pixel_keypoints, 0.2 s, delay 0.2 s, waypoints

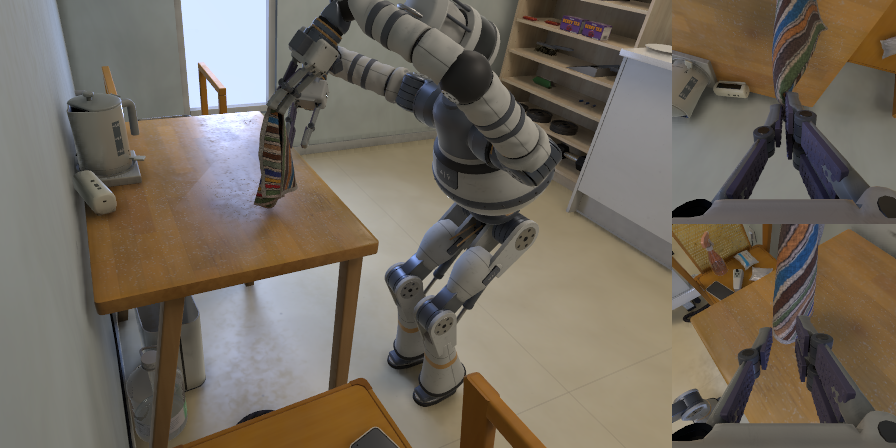R -89 -197 1138, -21 94 -26, -97 -18 15, 25. L -117 -243 984, -60 76 23, 57 61 -55, 2. Camera 1358, 8 -84 -53

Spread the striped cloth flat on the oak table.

R472304500 L476241499444319501439314497
